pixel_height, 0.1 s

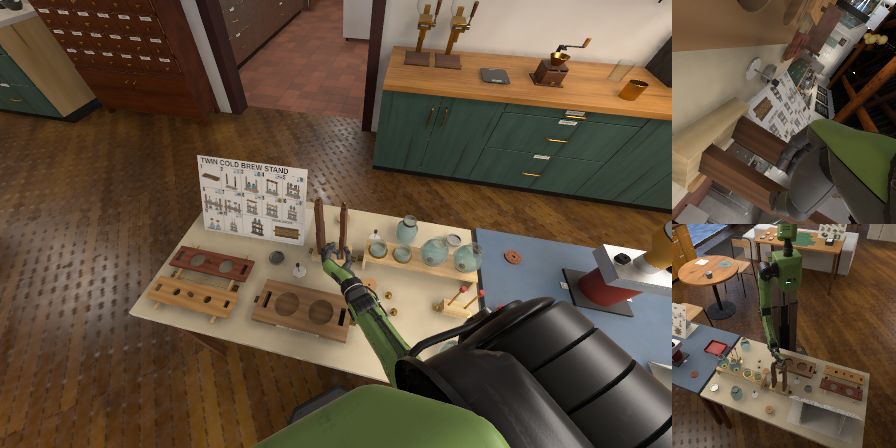R 12 724 464, 21 7 98, -98 0 21, 27, tips 16 28 123, 24 70 125, 6 70 125, -10 40 65. Base. Head -25 52. Camera 856, 0 79 62, 100 0 0

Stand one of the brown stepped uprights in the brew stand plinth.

R341242126500501500511t499493501i501504501m500504501r500500501 B500500500
